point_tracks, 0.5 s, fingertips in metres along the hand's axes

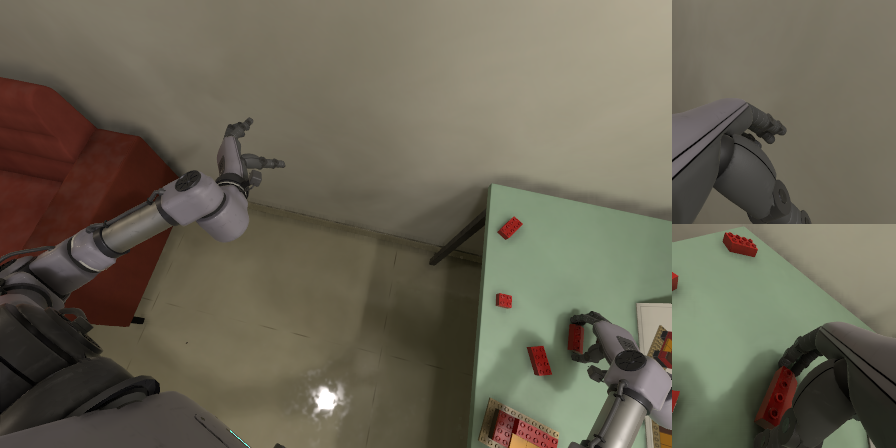R 596 282 765, 0 36 93, 33 -88 34, 73, tips 15 3 124, 24 91 126, 5 91 125, -11 40 66, -27 38 59. L -163 -178 697, 51 -41 76, 65 76 -3, 96, tips 15 12 123, 26 -106 124, 5 -106 125, -16 -106 122, -40 -102 103. Base. Camera 832, 0 -36 -93
0: (618.5, 336.6, 0.653)
1: (575.8, 357.3, 0.749)
2: (578.3, 319.2, 0.781)
3 thumb: (0.015, 0.003, 0.124)
4 index: (0.024, 0.091, 0.126)
5 middle: (0.005, 0.091, 0.125)
6 ring: (-0.011, 0.040, 0.066)
7 little: (-0.027, 0.038, 0.059)
10: (220.2, 156.7, 0.606)
11: (279.0, 163.1, 0.696)
12: (245.7, 124.1, 0.699)
13 thumb: (0.015, 0.012, 0.123)
14 index: (0.026, -0.106, 0.124)
15 middle: (0.005, -0.106, 0.125)
16 ring: (-0.016, -0.106, 0.122)
17 little: (-0.040, -0.102, 0.103)
base: (0.000, 0.000, 0.000)

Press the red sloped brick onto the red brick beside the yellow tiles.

0: (618.2, 336.6, 0.653)
1: (575.7, 355.2, 0.750)
2: (577.9, 321.1, 0.779)
3 thumb: (0.015, 0.008, 0.124)
4 index: (0.024, 0.088, 0.126)
5 middle: (0.005, 0.085, 0.125)
10: (220.2, 156.7, 0.606)
11: (278.9, 163.1, 0.696)
12: (245.6, 124.1, 0.699)
14 index: (0.026, -0.105, 0.124)
